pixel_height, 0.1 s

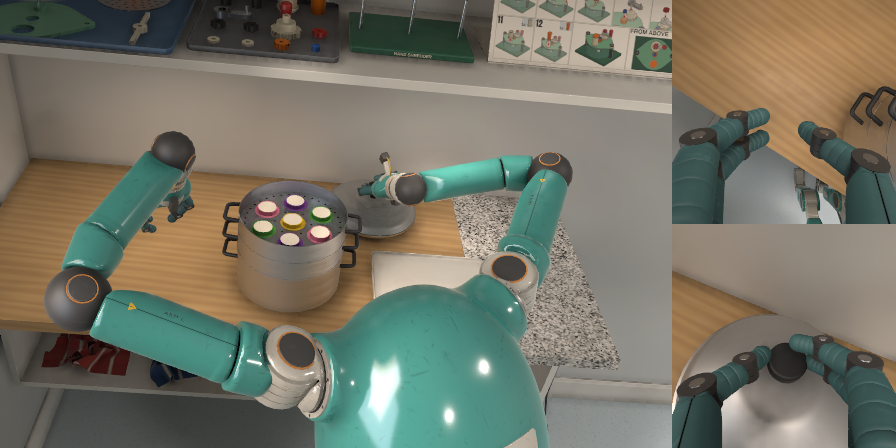R 196 991 1461, -25 53 81, 90 -20 40, 22, tips 0 -20 144, 12 13 143, -12 26 147. L -259 858 1082, -21 91 36, 87 0 49, 26, tips 0 22 146, 12 -21 147, -12 -21 147. Base. Camera 1097, 6 61 79, 100 -10 0

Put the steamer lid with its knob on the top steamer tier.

R381174143500487500485t500511496i500499500m500484496 L161218238500500500501t500500500i500500500m500500500 B500500500
